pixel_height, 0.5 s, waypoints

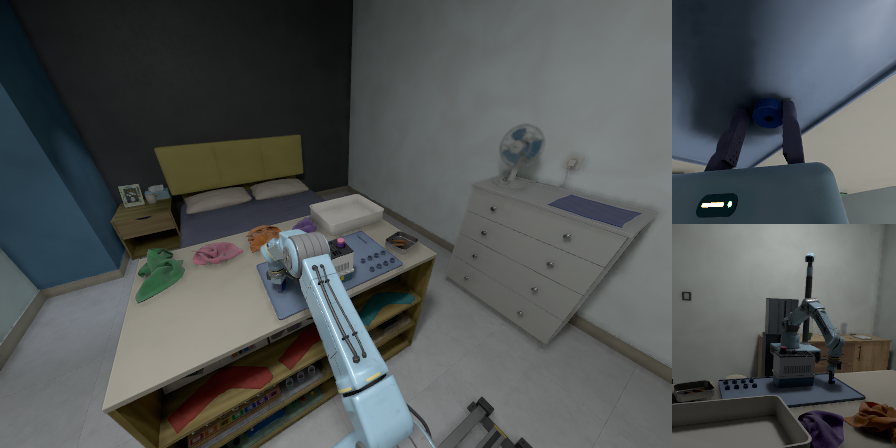R -228 704 676, 0 100 0, -18 0 -98, 41. Base. Camera 729, 0 50 86, 100 0 0

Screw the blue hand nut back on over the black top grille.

R280288024500500500460 B500500500
